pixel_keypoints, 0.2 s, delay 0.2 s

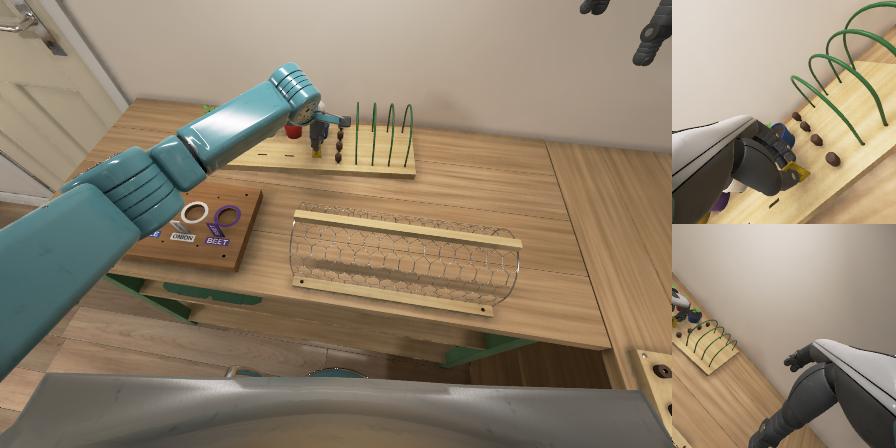R 320 -225 323, 0 53 85, 3 -85 53, 96, tips 15 -12 123, 21 106 124, 4 106 125. L -46 -196 682, 0 53 85, -6 85 -53, 10, tips 15 -34 124, 24 -59 126, 7 -59 126. Base. Head 2 58. Camera 543, 0 -53 -85

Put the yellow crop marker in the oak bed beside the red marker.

L476309500479381504480372496t500496500i500508500m500508500
